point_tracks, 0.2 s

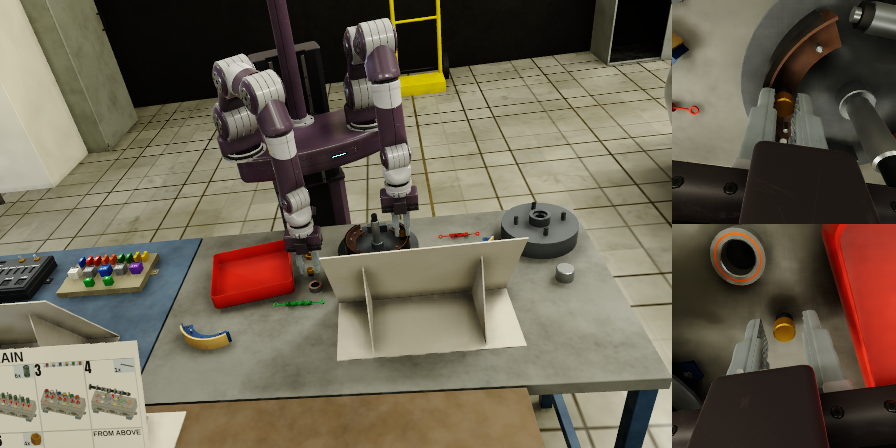R -73 120 1454, 14 83 55, -99 8 14, 32. L 178 16 1416, 14 83 55, -99 8 13, 17. Base. Camera 1773, -15 -82 -55
0: (300.8, 231.0, 1.388)
1: (317.8, 265.8, 1.450)
2: (299.4, 267.1, 1.458)
10: (397.7, 190.7, 1.350)
11: (394.2, 229.6, 1.418)
12: (407.9, 228.4, 1.413)
base: (0.000, 0.000, 0.000)

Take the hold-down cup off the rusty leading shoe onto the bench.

0: (301.0, 224.0, 1.375)
1: (318.1, 259.5, 1.437)
2: (299.5, 260.8, 1.444)
10: (397.7, 184.4, 1.339)
11: (397.4, 223.6, 1.405)
12: (404.9, 223.0, 1.403)
